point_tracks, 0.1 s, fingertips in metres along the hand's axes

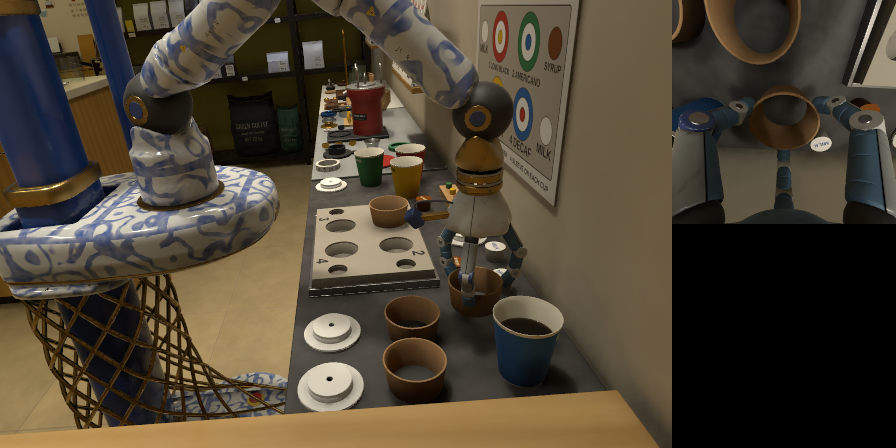R 208 86 684, 9 90 42, 45 -42 79, 72, tips 0 -44 146, 38 22 147, -38 22 147. Base. Camera 453, -9 -90 -43
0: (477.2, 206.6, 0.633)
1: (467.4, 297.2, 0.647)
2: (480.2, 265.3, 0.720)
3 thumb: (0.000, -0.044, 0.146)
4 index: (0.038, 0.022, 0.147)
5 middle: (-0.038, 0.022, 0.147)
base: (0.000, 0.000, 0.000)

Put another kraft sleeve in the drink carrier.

0: (456.3, 184.2, 0.661)
1: (448.4, 268.9, 0.682)
2: (460.3, 245.2, 0.742)
3 thumb: (0.000, -0.033, 0.145)
4 index: (0.025, 0.015, 0.144)
5 middle: (-0.025, 0.014, 0.144)
